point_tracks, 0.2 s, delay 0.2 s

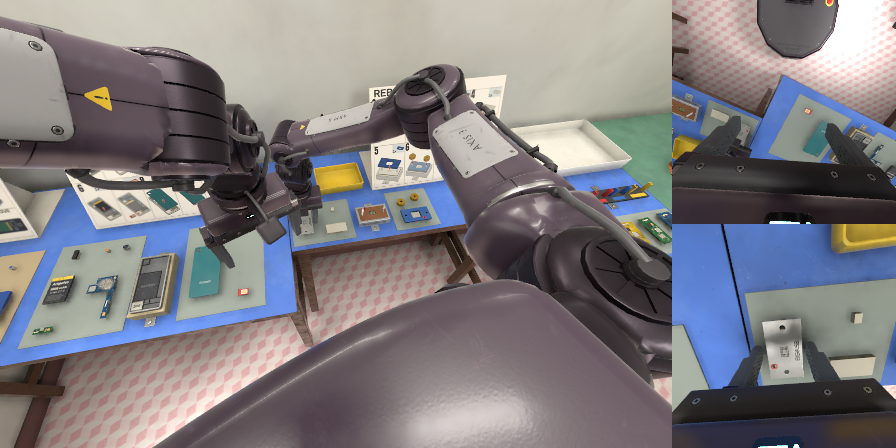R -94 -11 783, 0 57 82, 98 -15 10, 56. L -121 32 443, 0 57 82, -85 43 -30, 110. Camera 662, 0 -57 -82
0: (298.3, 192.4, 0.685)
1: (290.3, 221.2, 0.780)
2: (315.8, 217.5, 0.787)
10: (242.0, 195.1, 0.345)
11: (224.7, 260.3, 0.424)
12: (297.4, 225.3, 0.463)

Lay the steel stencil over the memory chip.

0: (298.5, 192.7, 0.684)
1: (292.6, 221.1, 0.780)
2: (313.8, 218.0, 0.786)
10: (241.8, 195.2, 0.345)
11: (224.6, 260.4, 0.424)
12: (297.3, 225.3, 0.463)
